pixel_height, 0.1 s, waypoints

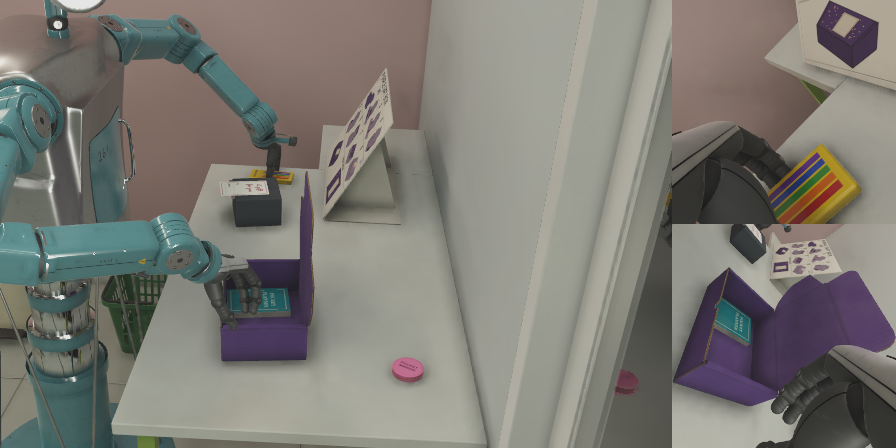R -121 769 1105, 27 96 -4, 44 -9 89, 29, tips 15 25 125, 21 68 126, 5 69 125. L -126 918 1975, 0 100 0, -9 0 -100, 50, tips 15 -16 124, 21 -81 125, 4 -81 125. Base. Camera 933, 2 47 88, 100 -5 0

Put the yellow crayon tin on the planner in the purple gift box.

R239313164500500500499t500500500i500499499m500500500 L271163047500500501486t501482497i500510499m500508499 B500500500
